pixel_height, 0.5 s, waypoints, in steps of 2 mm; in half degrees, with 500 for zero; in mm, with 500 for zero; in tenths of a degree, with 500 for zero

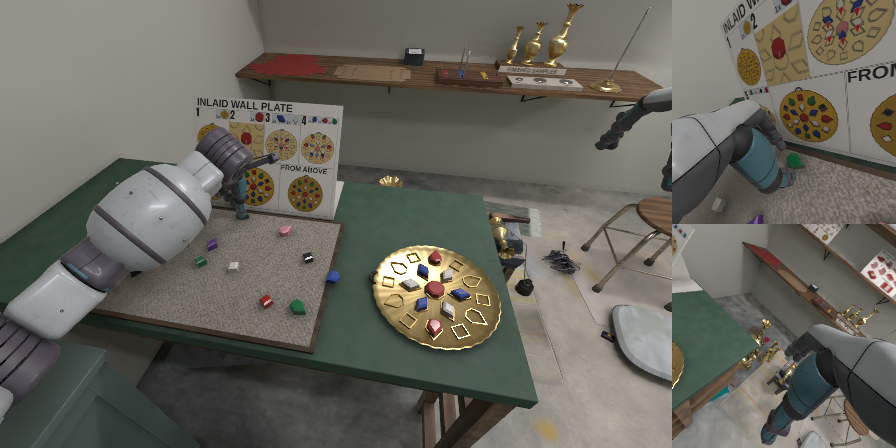R 552 293 500, 0 100 0, -11 0 99, 119, tips 21 -13 152, 30 130 154, 6 130 155. L -266 521 647, -2 100 3, 56 4 -83, 20, tips 21 -30 153, 22 -87 155, 9 -54 93. Base. Camera 1433, 0 67 74, 100 0 0

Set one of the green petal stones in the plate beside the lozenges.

R636159570t500500500 L237210447500496501501t500500500i500500499m500500500 B500500500
